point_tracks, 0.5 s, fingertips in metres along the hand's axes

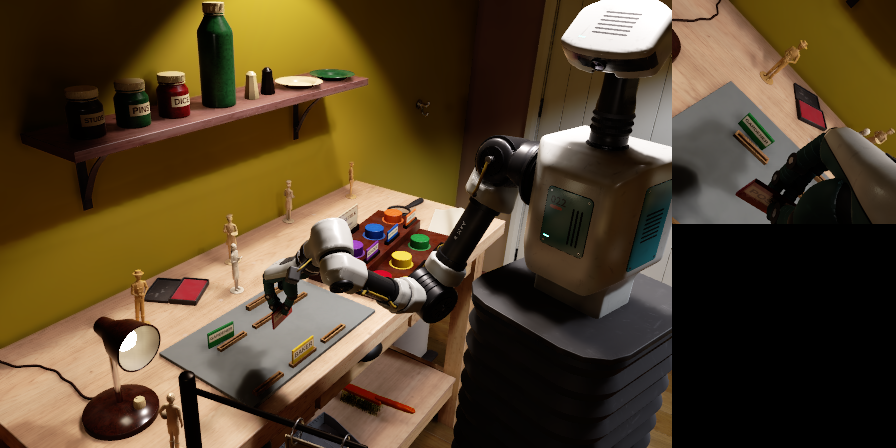R -113 175 1211, -4 86 51, -86 -29 42, 0, tips 15 39 125, 24 53 126, 6 54 125, -10 42 56, -22 41 51. Base. Camera 1684, 2 -91 -42
0: (280.2, 259.3, 1.150)
1: (284.5, 308.7, 1.207)
2: (276.6, 305.3, 1.215)
3 thumb: (0.015, 0.039, 0.125)
4 index: (0.024, 0.053, 0.126)
5 middle: (0.006, 0.054, 0.125)
6 ring: (-0.010, 0.042, 0.056)
7 little: (-0.022, 0.041, 0.051)
base: (0.000, 0.000, 0.000)

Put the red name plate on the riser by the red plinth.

0: (280.5, 259.0, 1.151)
1: (284.8, 308.3, 1.207)
2: (276.9, 305.0, 1.216)
3 thumb: (0.016, 0.048, 0.121)
4 index: (0.023, 0.048, 0.124)
5 middle: (0.005, 0.050, 0.123)
6 ring: (-0.011, 0.042, 0.057)
7 little: (-0.021, 0.041, 0.052)
base: (-0.103, -0.031, 0.003)
